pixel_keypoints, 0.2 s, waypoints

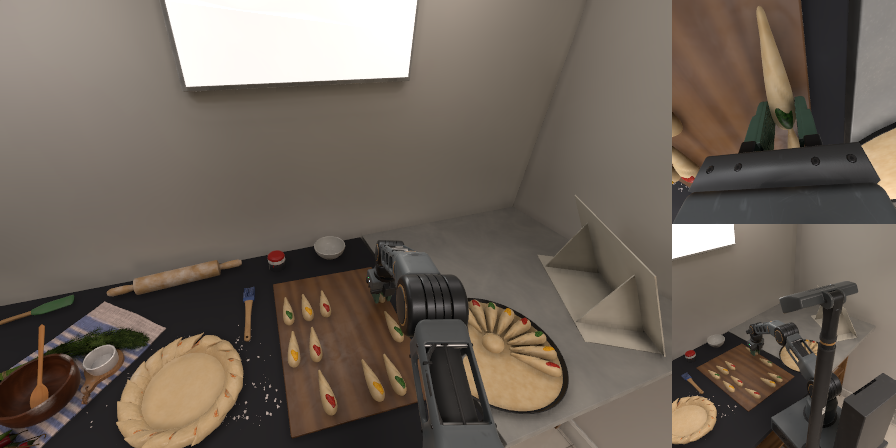R 141 223 941, -3 77 64, 97 -12 19, 28. Base. Camera 739, 0 -84 -54

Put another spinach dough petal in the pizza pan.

R558560468547601471558598470
